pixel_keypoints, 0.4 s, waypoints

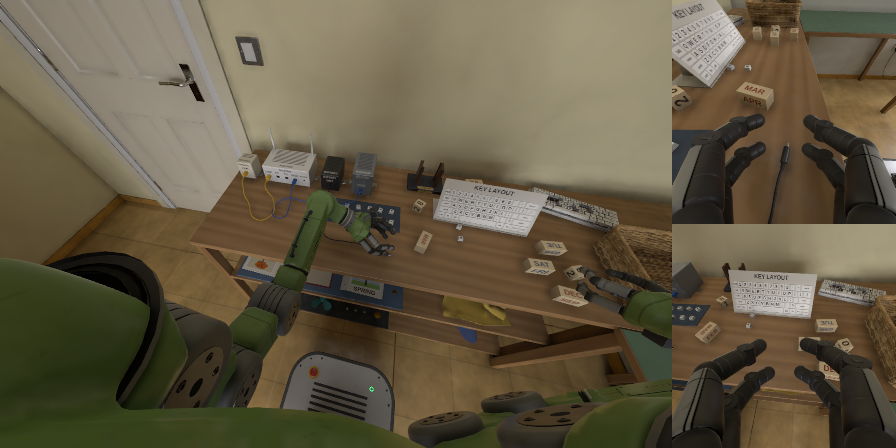R 577 124 494, 8 -28 96, 100 8 -6, 36, tips 18 -26 147, 18 26 147, -18 20 147, -18 -19 147. L 169 57 738, 83 46 31, -21 79 -58, 42, tips 18 29 147, 18 -29 147, -18 -29 146, -18 30 146. Base. Camera 706, 0 -60 -80

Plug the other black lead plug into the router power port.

R830637502746581501770584502t500500500i500500500m500500500r500500500 L517516564547542551548527535t500489498i500515497m500514497r500486497 B500500500
